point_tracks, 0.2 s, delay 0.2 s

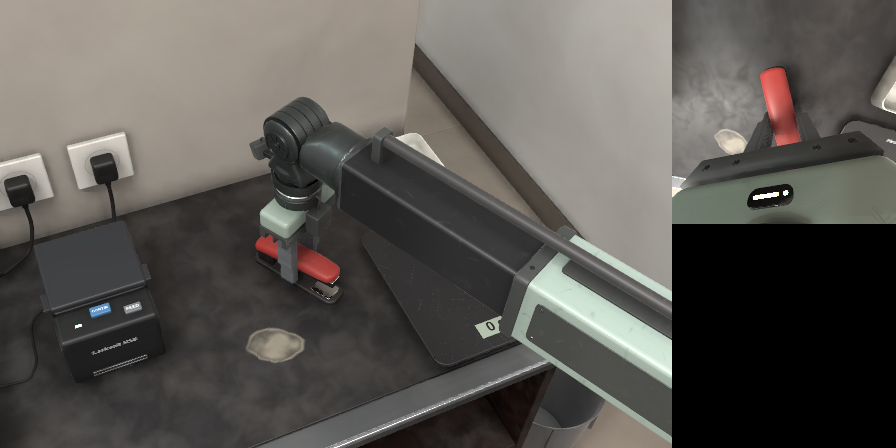R -54 58 1174, -3 67 74, 58 -59 56, 35. Camera 1737, 3 -67 -74
0: (297.3, 205.9, 1.085)
1: (286.4, 274.0, 1.158)
2: (309.3, 250.8, 1.189)

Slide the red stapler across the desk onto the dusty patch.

0: (286.4, 238.4, 1.045)
1: (283.4, 298.8, 1.128)
2: (292.0, 289.8, 1.139)
